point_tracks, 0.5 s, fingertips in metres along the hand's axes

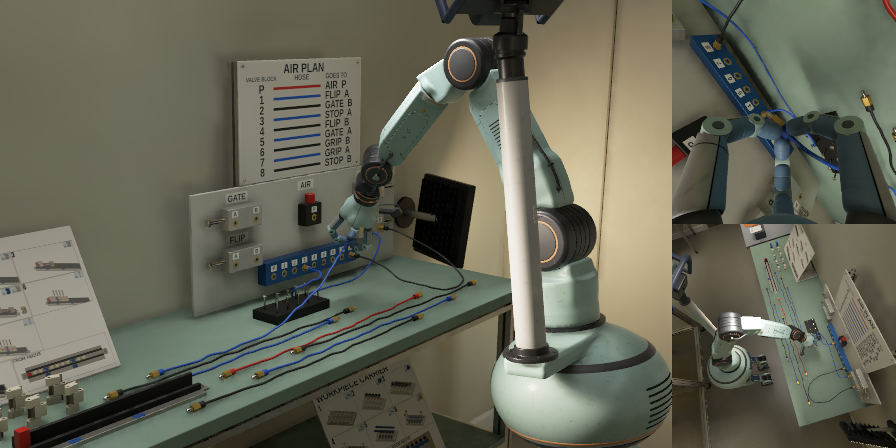R 28 47 2172, -26 71 65, -34 57 -75, 8, tips 0 -11 129, 12 5 132, -11 4 132. Base. Camera 659, 1 -98 -21
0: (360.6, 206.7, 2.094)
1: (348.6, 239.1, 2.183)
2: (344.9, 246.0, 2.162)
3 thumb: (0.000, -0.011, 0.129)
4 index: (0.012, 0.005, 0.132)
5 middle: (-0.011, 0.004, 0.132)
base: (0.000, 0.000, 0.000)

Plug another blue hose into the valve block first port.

0: (354.0, 215.4, 2.103)
1: (322.5, 240.4, 2.175)
2: (321.9, 246.0, 2.160)
3 thumb: (0.000, -0.008, 0.127)
4 index: (0.000, 0.000, 0.124)
5 middle: (0.000, 0.000, 0.123)
